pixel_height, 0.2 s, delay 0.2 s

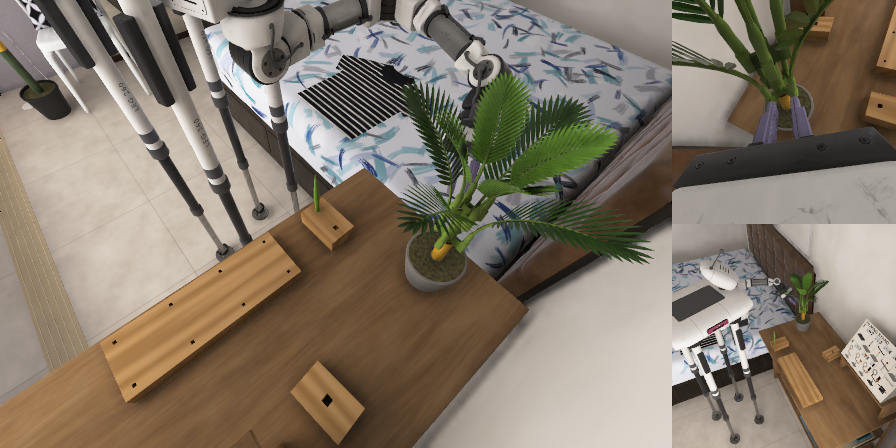R 259 495 389, -21 63 -75, -96 1 27, 19. Base. Camera 754, 1 85 52, 100 -2 0

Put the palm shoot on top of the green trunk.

R415167264514534494500 B500500500
